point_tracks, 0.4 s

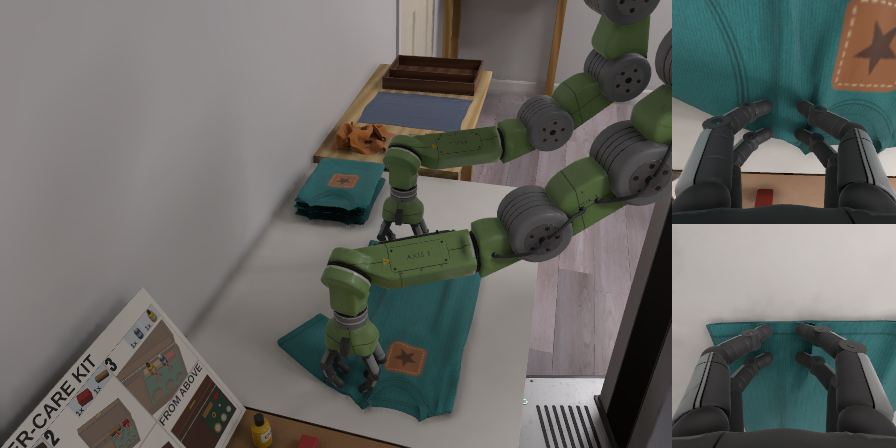R 160 59 1480, 5 82 57, 95 14 -28, 26, tips 18 -21 146, 18 21 146, -18 21 146, -18 -21 146. L 33 287 1163, 5 82 57, 95 14 -27, 26, tips 19 21 147, 18 -21 146, -18 -21 146, -18 21 146. Base. Camera 916, -5 -82 -57
0: (402.4, 205.6, 1.411)
1: (392.3, 246.2, 1.486)
2: (411.1, 249.0, 1.474)
3: (0.018, -0.021, 0.146)
4: (0.018, 0.021, 0.146)
5: (-0.018, 0.021, 0.146)
6: (-0.018, -0.021, 0.146)
10: (350.6, 329.8, 1.094)
11: (364.5, 378.4, 1.156)
12: (341.0, 373.3, 1.169)
13: (0.019, 0.021, 0.147)
14: (0.018, -0.021, 0.146)
15: (-0.018, -0.021, 0.146)
16: (-0.018, 0.021, 0.146)
base: (0.000, 0.000, 0.000)

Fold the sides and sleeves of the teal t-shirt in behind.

0: (402.9, 207.1, 1.413)
1: (392.4, 247.4, 1.489)
2: (412.4, 250.3, 1.475)
3: (0.018, -0.019, 0.146)
4: (0.018, 0.019, 0.146)
5: (-0.018, 0.018, 0.146)
6: (-0.018, -0.018, 0.146)
10: (352.1, 331.6, 1.097)
11: (365.9, 379.8, 1.159)
12: (343.3, 375.1, 1.171)
13: (0.019, 0.017, 0.145)
14: (0.018, -0.015, 0.145)
15: (-0.018, -0.015, 0.145)
16: (-0.018, 0.015, 0.145)
